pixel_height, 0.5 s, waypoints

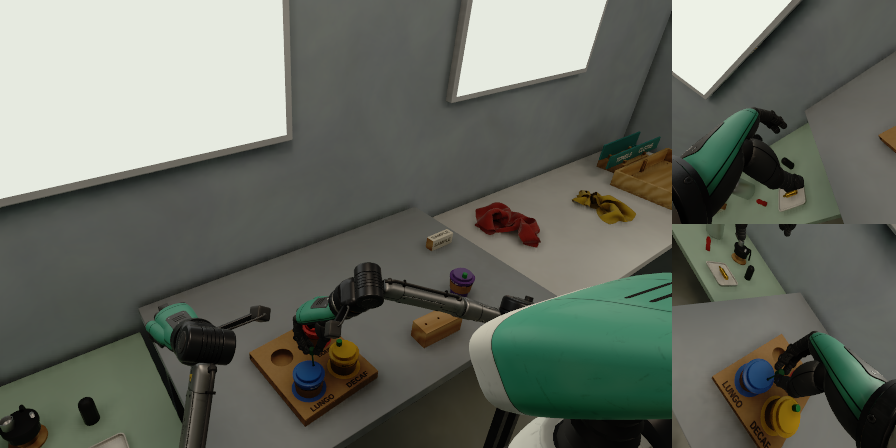R -28 723 659, 1 100 0, -90 1 44, 4, tips 15 38 124, 23 57 125, 6 58 125, -10 43 56, -22 42 51. L -258 641 589, -22 94 26, 59 34 -73, 80, tips 15 1 124, 24 -94 125, 7 -94 125, -10 -40 66, -22 -39 59. Base. Camera 852, 1 54 84, 100 -3 0

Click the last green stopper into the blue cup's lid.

R313356105500500500496t499508498i499496499m500495498r500501499l500500500 L182342211500500500501t500500500i500500500m500500500r500500500l501500500 B500500500
